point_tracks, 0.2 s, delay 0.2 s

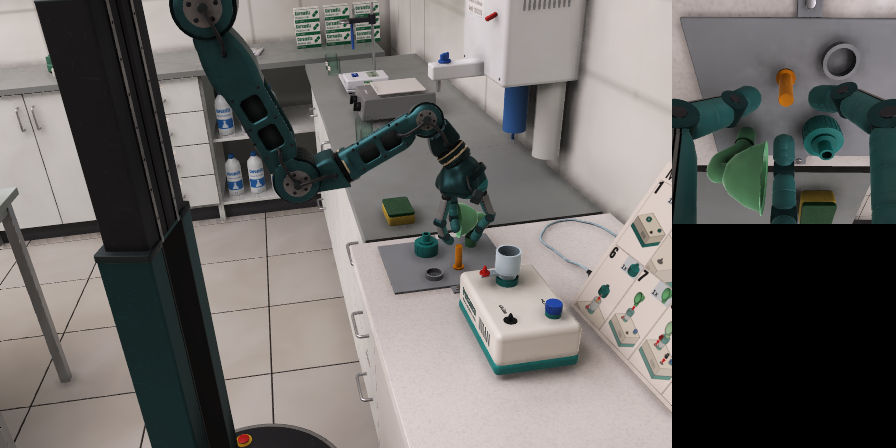R 250 17 1218, 8 89 46, -92 -12 38, 42, tips 0 -29 153, 26 15 152, -25 15 153. Base. Camera 682, -7 -89 -46
0: (460.4, 176.5, 1.163)
1: (474.8, 233.4, 1.206)
2: (444.0, 229.6, 1.230)
3: (0.000, -0.029, 0.153)
4: (0.026, 0.015, 0.152)
5: (-0.025, 0.015, 0.153)
base: (0.000, 0.000, 0.000)

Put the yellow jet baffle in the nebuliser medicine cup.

0: (459.6, 189.7, 1.175)
1: (470.8, 245.1, 1.221)
2: (446.4, 241.9, 1.240)
3: (0.000, -0.022, 0.153)
4: (0.020, 0.012, 0.153)
5: (-0.020, 0.011, 0.153)
